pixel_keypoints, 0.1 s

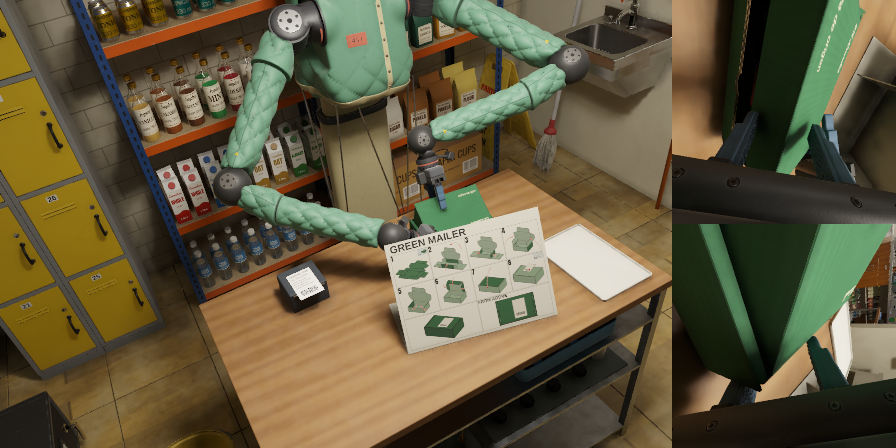R 336 76 1772, 85 18 49, 41 -82 -41, 49. L 322 -62 1826, 28 94 18, 22 12 -97, 56. Base. Camera 2058, -15 -77 -62

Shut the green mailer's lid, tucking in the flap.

R578526500603549500614522500 L591418508606474504595471509 B500500500
